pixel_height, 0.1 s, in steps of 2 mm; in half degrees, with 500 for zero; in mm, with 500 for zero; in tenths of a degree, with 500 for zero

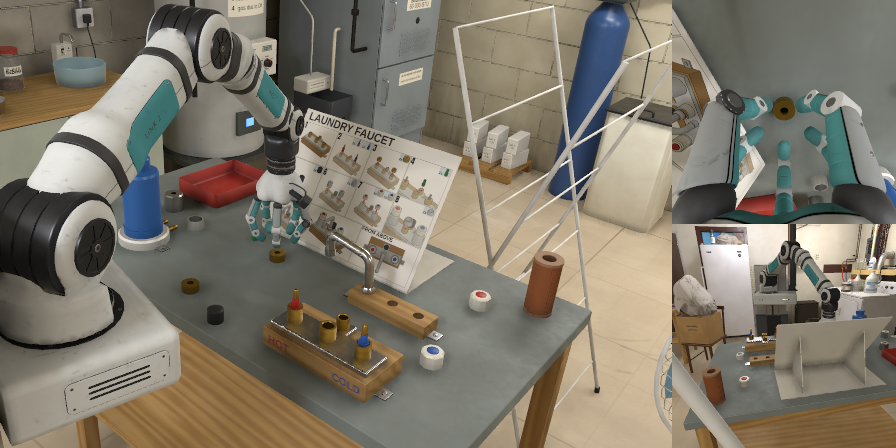R -79 696 1311, 0 100 0, -94 0 34, 55, tips 0 -35 146, 34 -11 147, 21 29 147, -20 28 147, -33 -11 147. Base. Camera 1609, 3 45 89, 100 -6 0

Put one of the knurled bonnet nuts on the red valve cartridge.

R277235454500500500501t500500500i499500500m500500500r501500500l500500500
